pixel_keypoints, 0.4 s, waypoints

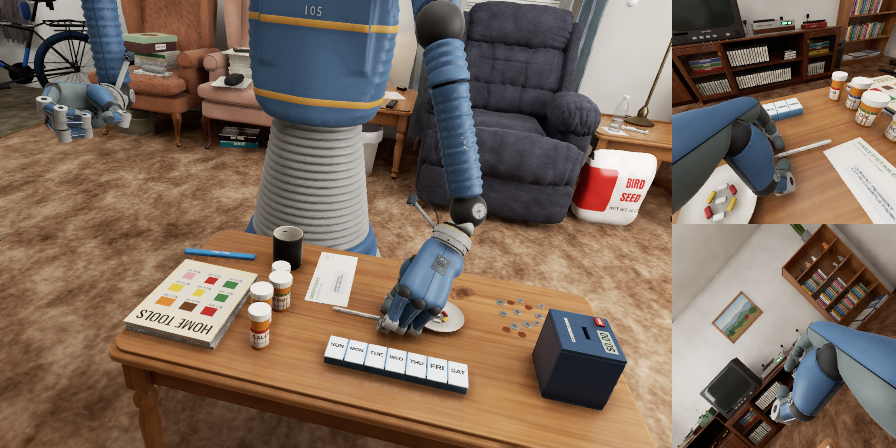R -496 -213 922, 64 49 -59, -71 10 -70, 20, tips 29 43 176, 31 107 178, 11 70 120, -18 65 107. L 109 217 1032, -49 72 50, 23 -44 87, 10, tips 29 -49 176, 32 -101 178, 11 -70 120, -19 -65 106. Camera 671, 8 -88 -47

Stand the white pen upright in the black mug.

R241315500271345502247343498t500500500i500500500m500500501r499500500 L576589500547635496545644504t500495500i501509500m500500500r500500500
